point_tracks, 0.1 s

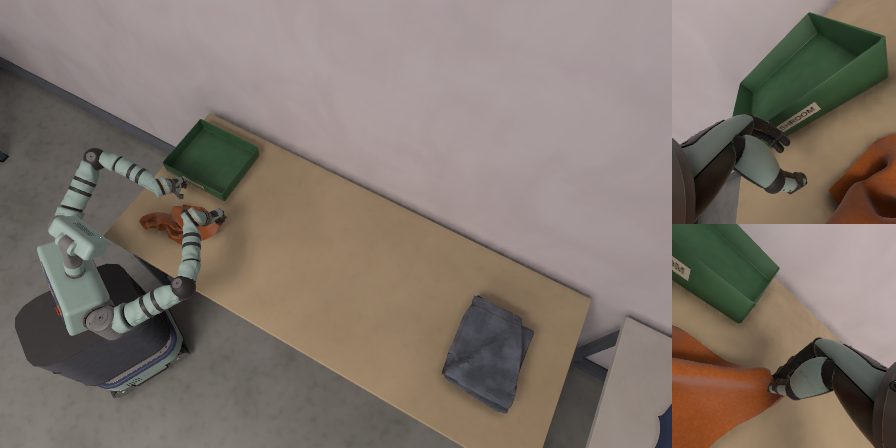R -510 -11 2067, -2 44 90, 73 -61 31, 0, tips 14 32 106, 18 44 106, 3 43 106. L -698 -147 2148, -3 49 87, -18 86 -49, 40, tips 13 -13 104, 18 -66 105, 4 -66 105. Base. Camera 2741, 2 -44 -90
0: (212.3, 207.6, 1.960)
1: (216.3, 221.8, 2.064)
2: (220.0, 219.0, 2.070)
3: (0.014, 0.032, 0.106)
4: (0.018, 0.044, 0.106)
5: (0.003, 0.043, 0.106)
10: (174.0, 175.2, 2.043)
11: (178.8, 196.0, 2.133)
12: (183.2, 185.1, 2.162)
13: (0.013, -0.013, 0.104)
14: (0.018, -0.066, 0.105)
15: (0.004, -0.066, 0.105)
base: (0.000, 0.000, 0.000)

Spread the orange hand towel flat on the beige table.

0: (212.2, 207.6, 1.959)
1: (216.3, 221.8, 2.064)
2: (220.0, 219.0, 2.070)
3: (0.017, 0.067, 0.087)
4: (0.016, 0.021, 0.094)
5: (0.004, 0.031, 0.099)
10: (176.4, 178.2, 2.055)
11: (181.3, 198.8, 2.145)
12: (185.2, 187.8, 2.174)
